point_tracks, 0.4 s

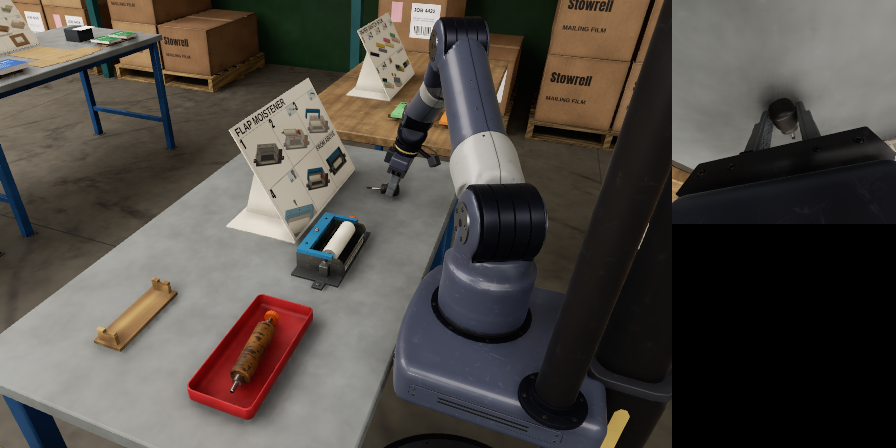R 156 -98 1385, -22 76 61, -35 52 -78, 35. Base. Camera 684, 1 -84 -54
0: (404.5, 150.7, 1.312)
1: (393.8, 182.9, 1.406)
2: (388.6, 192.2, 1.364)
base: (0.000, 0.000, 0.000)

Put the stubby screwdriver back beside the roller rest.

0: (404.6, 151.0, 1.312)
1: (394.6, 181.9, 1.412)
2: (387.9, 193.7, 1.358)
